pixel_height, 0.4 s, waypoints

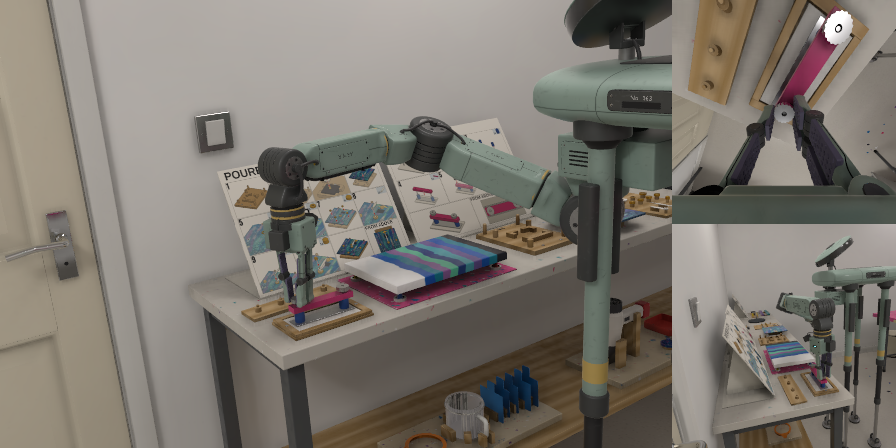R -117 469 1235, 0 100 0, 87 0 -50, 23. Base. Camera 539, -2 26 96, 100 9 0

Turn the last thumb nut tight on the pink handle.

R296292070500500500515
